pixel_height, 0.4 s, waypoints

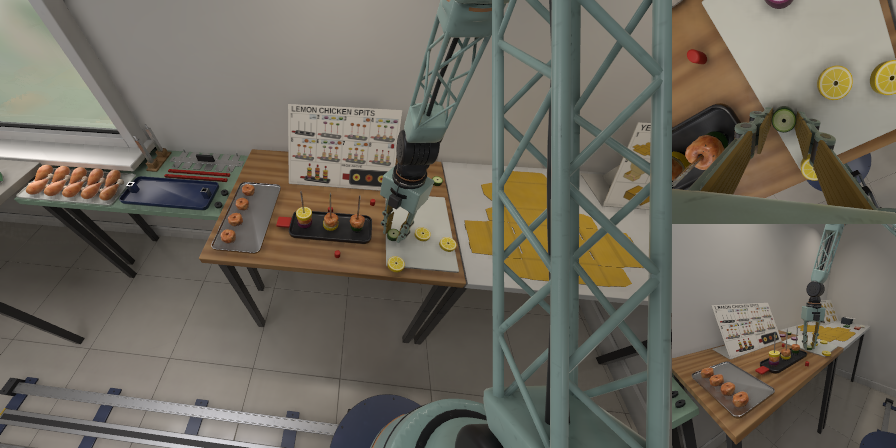R 199 748 570, 0 100 0, 74 0 -67, 42. Camera 786, 0 78 63, 100 0 0

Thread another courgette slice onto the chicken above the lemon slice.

R395225064500500500496
